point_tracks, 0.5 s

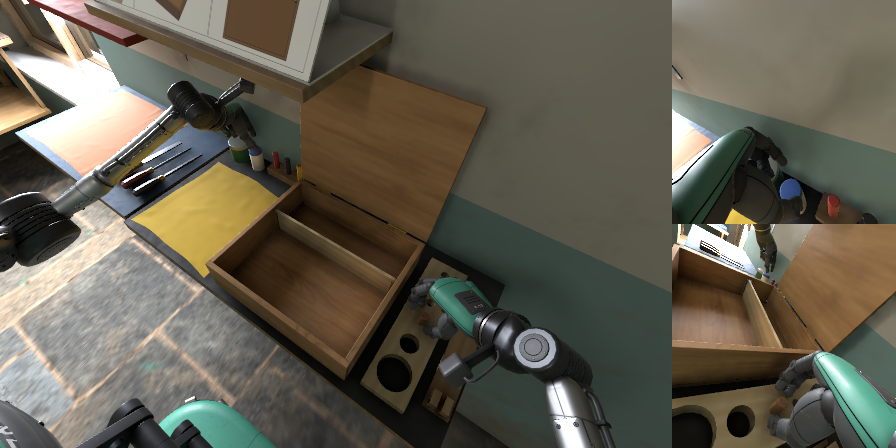R 152 160 548, -20 50 84, -27 -85 45, 30, tips 15 24 124, 24 69 126, 6 69 126, -10 40 66, -21 39 59. L -203 -207 775, 34 47 81, 26 78 -56, 26, tips 15 -18 125, 15 -75 125, 6 -44 75, -10 -40 66, -21 -39 59. Base. Camera 566, 3 -62 -78
0: (459.8, 293.0, 0.447)
1: (428.4, 329.5, 0.536)
2: (417.2, 301.2, 0.559)
3: (0.015, 0.024, 0.124)
4: (0.024, 0.069, 0.126)
5: (0.006, 0.069, 0.126)
6: (-0.010, 0.040, 0.066)
7: (-0.021, 0.039, 0.059)
10: (221.1, 100.0, 0.677)
11: (253.3, 144.5, 0.762)
12: (251.1, 132.6, 0.788)
13: (0.015, -0.018, 0.125)
14: (0.015, -0.075, 0.125)
15: (0.006, -0.044, 0.075)
16: (-0.010, -0.040, 0.066)
17: (-0.021, -0.039, 0.059)
base: (0.000, 0.000, 0.000)

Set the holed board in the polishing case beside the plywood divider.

0: (459.5, 293.3, 0.447)
1: (427.0, 326.4, 0.539)
2: (418.3, 304.5, 0.557)
3: (0.015, 0.029, 0.124)
4: (0.024, 0.063, 0.126)
5: (0.006, 0.063, 0.126)
7: (-0.022, 0.040, 0.059)
10: (221.0, 100.0, 0.677)
11: (253.3, 144.5, 0.762)
12: (251.1, 132.6, 0.788)
14: (0.015, -0.075, 0.126)
15: (0.006, -0.044, 0.074)
17: (-0.021, -0.039, 0.060)
